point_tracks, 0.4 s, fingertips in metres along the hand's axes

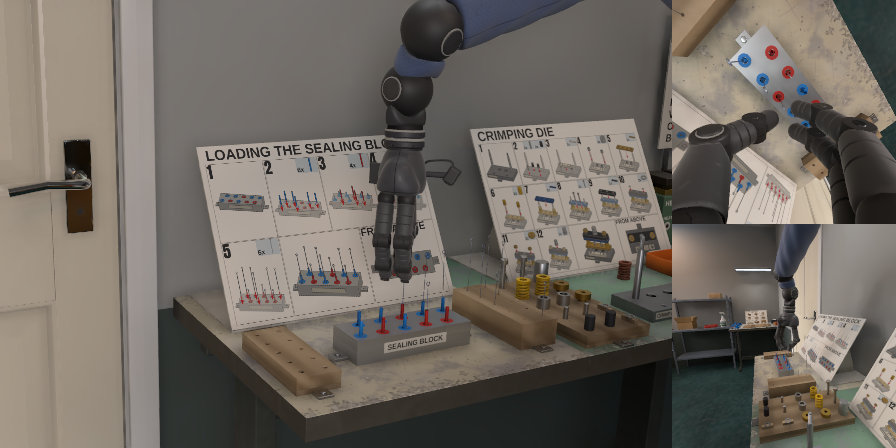R 94 62 1451, -4 99 16, -27 14 -95, 12, tips 0 -18 176, 15 17 178, -15 16 178. Base. Camera 559, 3 -96 -26
0: (401.2, 185.4, 1.432)
1: (399.4, 262.5, 1.466)
2: (394.9, 266.4, 1.436)
3 thumb: (0.000, -0.018, 0.176)
4 index: (0.015, 0.017, 0.178)
5 middle: (-0.015, 0.016, 0.178)
base: (0.000, 0.000, 0.000)

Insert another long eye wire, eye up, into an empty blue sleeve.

0: (426.4, 144.5, 1.456)
1: (424.1, 221.4, 1.490)
2: (420.3, 224.3, 1.460)
3 thumb: (0.000, -0.017, 0.176)
4 index: (0.015, 0.018, 0.178)
